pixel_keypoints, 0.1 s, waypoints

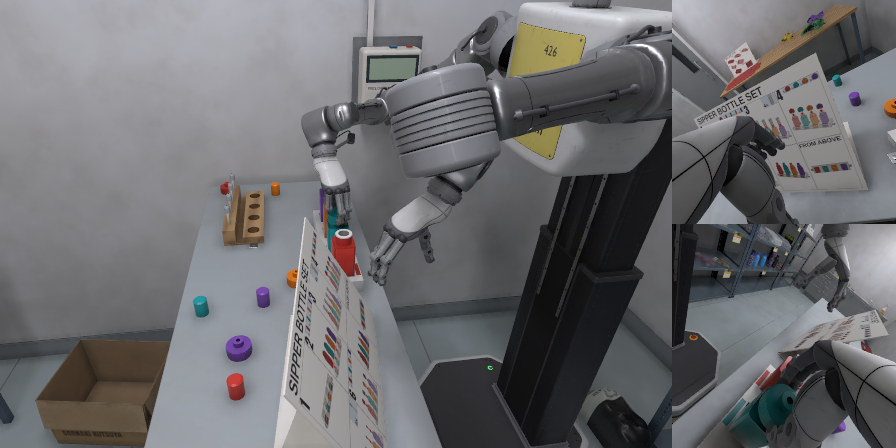R 5 -26 1115, 0 86 52, 30 49 -82, 45, tips 13 19 134, 25 80 135, 7 81 135, -11 43 68. L 127 76 830, 0 86 51, 89 -23 40, 104, tips 9 10 133, 25 -112 135, 6 -113 135, -11 -113 131. Base. Camera 696, 1 -86 -51

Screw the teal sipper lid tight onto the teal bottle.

R501420500504477494498491505t501516497i499492499m500490497r500500496 L570476500t500500500m500500500r500500500 B500500500
